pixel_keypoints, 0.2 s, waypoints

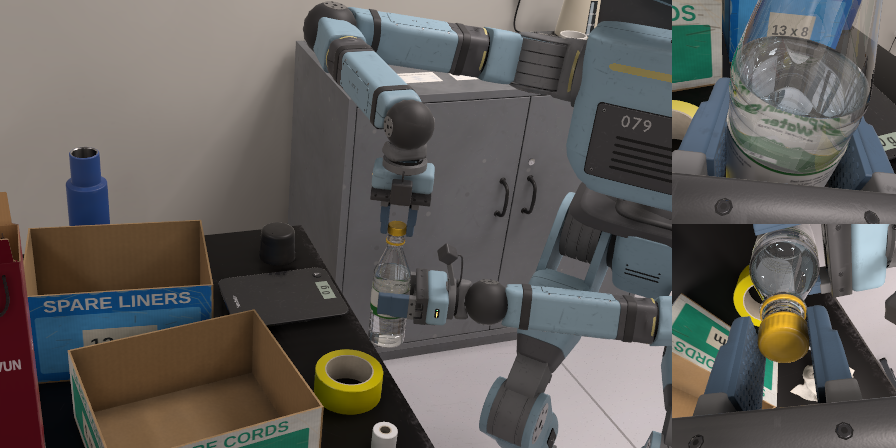R 100 -1 1459, -7 87 48, 99 12 -7, 30. L 84 117 1526, -100 -9 4, 8 -48 87, 57. Camera 966, 6 -87 -48

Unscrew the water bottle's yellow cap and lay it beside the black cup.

R568399500548496500573501500 L618610500549583499547616501
